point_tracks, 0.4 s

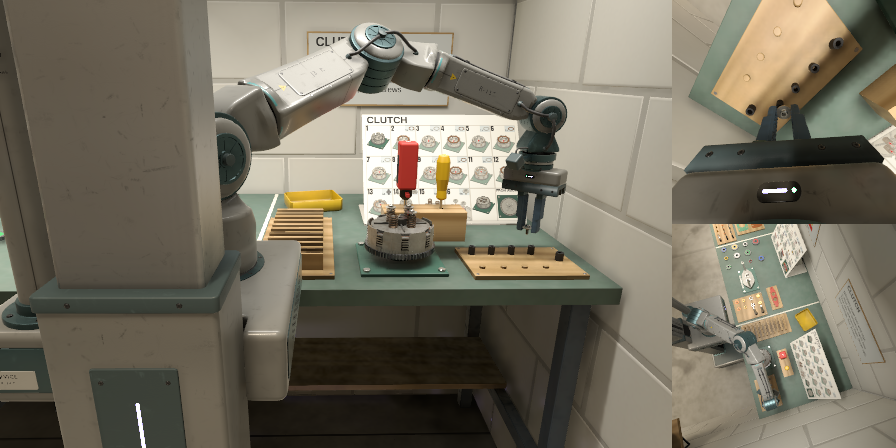R 398 2 976, 0 95 30, -73 -21 66, 19. Base. Camera 1155, 1 -95 -31
0: (534.5, 166.9, 0.940)
1: (536.8, 226.2, 0.963)
2: (518.1, 222.3, 0.989)
base: (0.000, 0.000, 0.000)

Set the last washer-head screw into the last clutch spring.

0: (491.7, 151.2, 0.919)
1: (490.1, 211.2, 0.949)
2: (480.9, 209.3, 0.963)
